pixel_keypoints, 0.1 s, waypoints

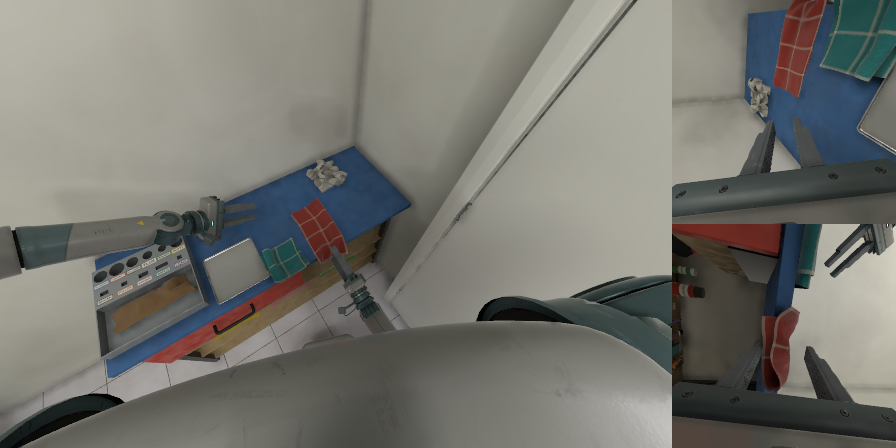R -11 110 910, -53 -80 29, 9 -39 -92, 69. L -292 -42 815, 54 -21 82, -25 89 39, 30. Base. Head -12 58. Camera 1608, 0 -53 -85

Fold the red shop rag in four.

R514584494496547489498539500 L382489500414490500415470500 B500500500 E499499
